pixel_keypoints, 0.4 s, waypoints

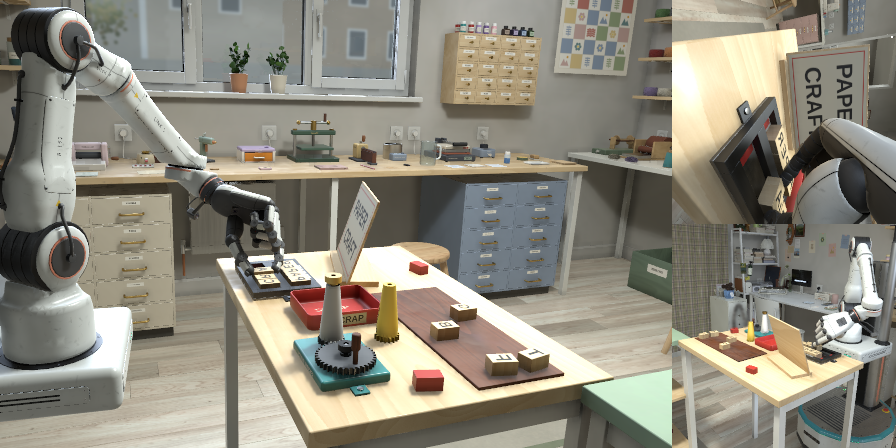R -159 91 1254, 24 85 -48, 94 -7 34, 20, tips 21 38 176, 22 94 178, 9 63 90, -15 60 80, -31 60 72. Camera 435, 3 -97 -24

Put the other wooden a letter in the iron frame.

R418493499421563501432562497t502527492i504473492m500499500r500500500l501500500
